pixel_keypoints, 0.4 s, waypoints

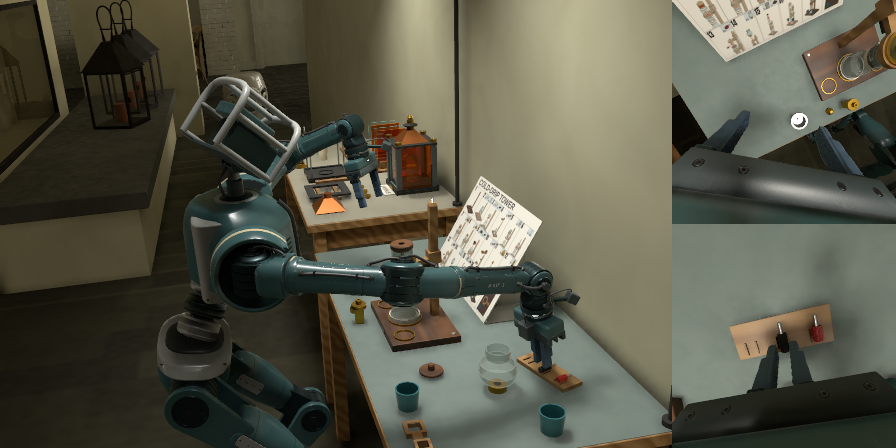R 459 301 1557, 21 89 41, 45 28 -85, 17. L 98 -74 1983, 28 93 23, -48 34 -81, 92. Base. Camera 897, -7 -93 -35

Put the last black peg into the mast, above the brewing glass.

R699643503697703505711716501 L522399500 B500500500
